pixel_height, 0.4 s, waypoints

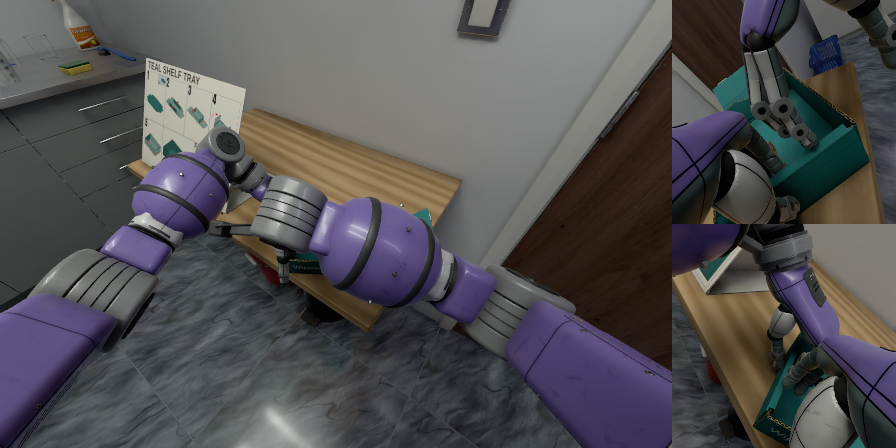R -88 399 300, -14 99 -6, 4 7 100, 82, tips 15 -2 124, 21 95 126, 4 96 125, -13 96 121. L -97 441 398, 6 100 -2, -99 6 13, 4, tips 16 -40 123, 20 -59 125, 4 -58 124, -12 -62 120. Base. Head 0 46. Camera 476, 0 72 69, 100 0 0

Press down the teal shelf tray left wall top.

R290261062500500500501t500500501i500500500m500500500r500500500 L292232034500500500496t503483493i500512495m500506497r500500500 B500500500
